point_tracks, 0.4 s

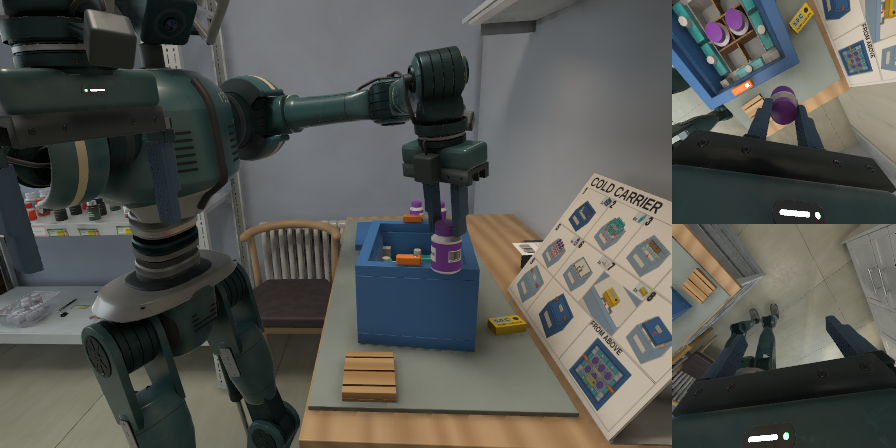R -186 4 333, 5 95 31, -49 29 -82, 110. L 163 0 598, 16 91 38, 62 21 -76, 32. Base. Camera 445, -5 -95 -31
0: (70.0, 71.2, 0.296)
1: (171.9, 207.0, 0.386)
2: (16.7, 256.2, 0.279)
10: (440.9, 142.4, 0.553)
11: (461.3, 226.7, 0.579)
12: (431.8, 219.4, 0.618)
base: (0.000, 0.000, 0.000)

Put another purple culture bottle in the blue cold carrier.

0: (70.5, 70.4, 0.296)
1: (172.1, 206.3, 0.387)
2: (17.1, 255.1, 0.280)
10: (427.8, 130.2, 0.633)
11: (438.3, 203.2, 0.670)
12: (429.0, 200.9, 0.686)
